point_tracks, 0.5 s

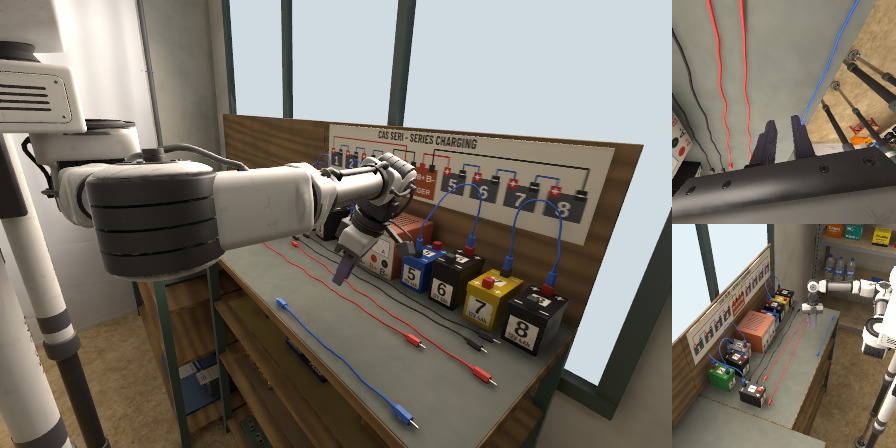R 13 103 626, -36 81 46, -45 28 -85, 21. Base. Camera 410, 4 -94 -33
0: (365.7, 226.1, 0.571)
1: (345.6, 270.0, 0.644)
2: (336.8, 278.7, 0.609)
base: (0.000, 0.000, 0.000)

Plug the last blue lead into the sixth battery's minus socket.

0: (336.0, 254.5, 0.552)
1: (314.6, 282.7, 0.644)
2: (299.6, 290.2, 0.614)
